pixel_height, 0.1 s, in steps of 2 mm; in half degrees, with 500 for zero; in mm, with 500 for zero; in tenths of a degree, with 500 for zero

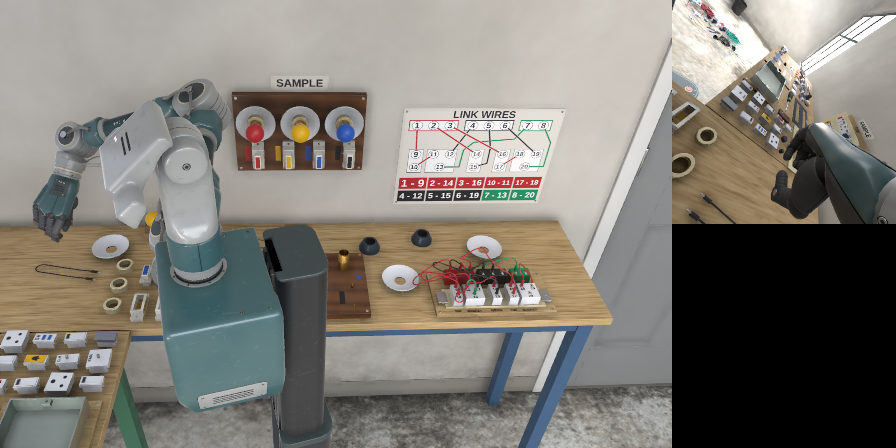R -600 885 1035, -26 96 -8, -3 -9 -100, 7, tips 18 31 106, 18 63 108, 7 44 74, -10 40 66, -21 39 59. Base. Camera 1916, 2 63 78, 100 -3 0

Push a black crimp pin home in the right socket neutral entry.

R067248486501506503501t500501500i500499500m500500501r500500499l501500500 B500500500
